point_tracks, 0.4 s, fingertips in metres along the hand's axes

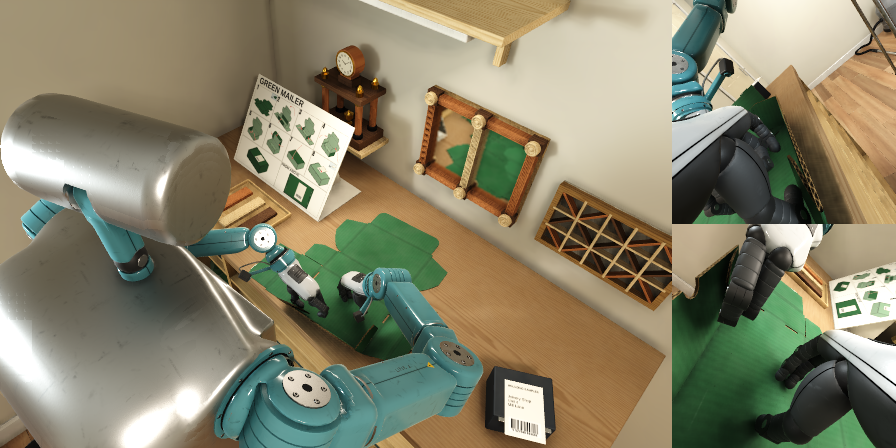R 43 203 1161, 0 68 73, -57 -60 56, 44, tips 16 14 124, 21 73 125, 4 74 125. L -59 217 1127, 21 77 60, -78 -24 58, 29, tips 16 -17 107, 16 -78 107, 6 -43 74. Base. Camera 1000, 0 -69 -73
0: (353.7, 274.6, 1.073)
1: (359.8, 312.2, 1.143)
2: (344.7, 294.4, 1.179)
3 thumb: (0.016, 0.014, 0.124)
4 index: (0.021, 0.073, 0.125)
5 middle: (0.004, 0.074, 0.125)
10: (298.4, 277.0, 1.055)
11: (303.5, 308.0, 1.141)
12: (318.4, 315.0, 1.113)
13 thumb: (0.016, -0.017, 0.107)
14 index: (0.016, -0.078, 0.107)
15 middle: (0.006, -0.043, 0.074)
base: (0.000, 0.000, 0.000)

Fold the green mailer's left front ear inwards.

0: (354.3, 279.7, 1.081)
1: (358.6, 314.7, 1.155)
2: (347.1, 301.1, 1.182)
3 thumb: (0.015, 0.021, 0.124)
4 index: (0.021, 0.072, 0.125)
10: (298.7, 278.0, 1.057)
11: (303.6, 308.8, 1.143)
12: (318.6, 316.1, 1.114)
13 thumb: (0.016, -0.016, 0.107)
15 middle: (0.006, -0.043, 0.075)
